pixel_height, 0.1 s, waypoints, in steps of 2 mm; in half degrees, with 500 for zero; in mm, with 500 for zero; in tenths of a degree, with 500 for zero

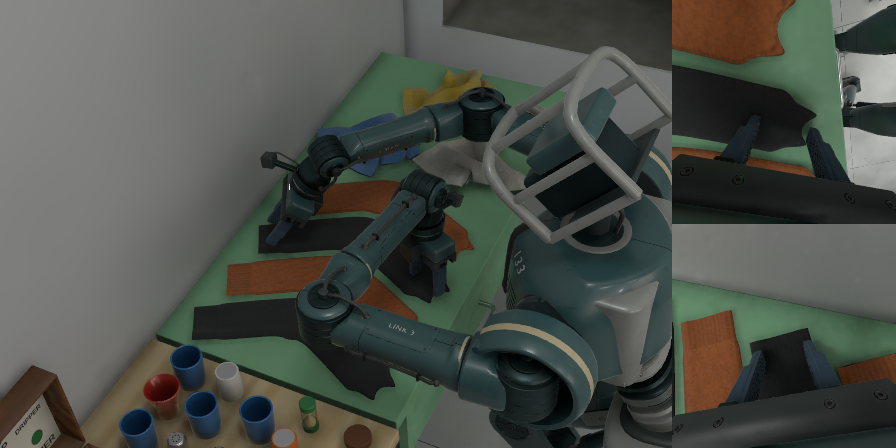R -233 1368 1451, -57 82 0, 1 0 100, 48. L 50 1372 1300, 0 100 -1, 57 -1 -82, 58. Base. Camera 2174, -6 68 73, 100 8 0

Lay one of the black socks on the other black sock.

R273229401500501499500 L426279399500499500500 B501500500
